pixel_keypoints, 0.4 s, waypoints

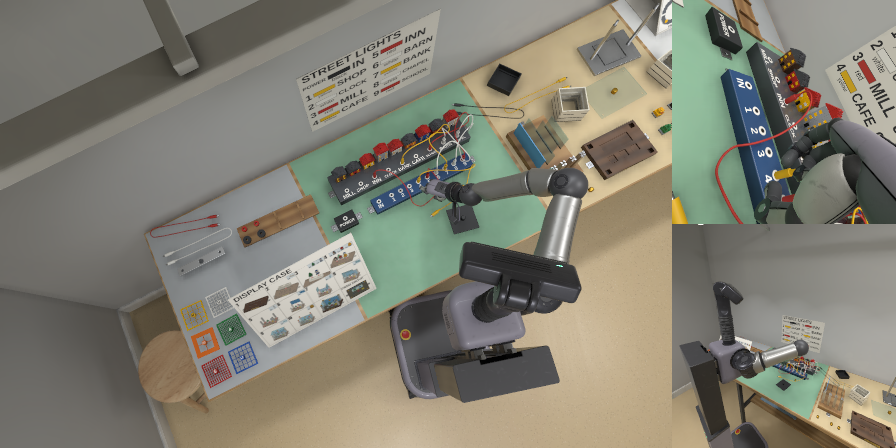R 324 -98 1657, 2 16 99, -87 -49 10, 10, tips 15 23 90, 14 56 91, 5 37 62, -9 33 55. Base. Camera 1687, -9 -27 -96

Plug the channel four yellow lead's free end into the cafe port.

R619433523607468508598457512t500500500i500500500m500500500r500500500 B500500500
